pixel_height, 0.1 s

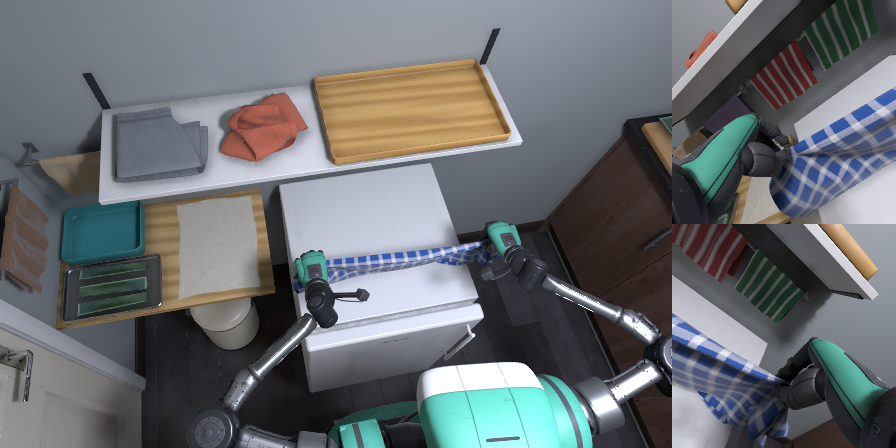R 461 1160 581, -8 92 37, -19 -38 91, 0, tips 14 33 125, 21 47 124, 4 50 124, -13 47 122, -27 48 109. L -8 1161 490, -7 93 37, 17 38 -91, 0, tips 19 -52 120, 23 -61 127, 4 -47 122, -12 -47 122, -28 -49 109. Base. Camera 1360, 4 88 47, 100 -4 0

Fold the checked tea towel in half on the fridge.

R482228218505500501499t502513496i499495498m500499499r500501500l500501500 L313255217506500501500t502474483i496530487m501504497r500500500l500500500 B500500500
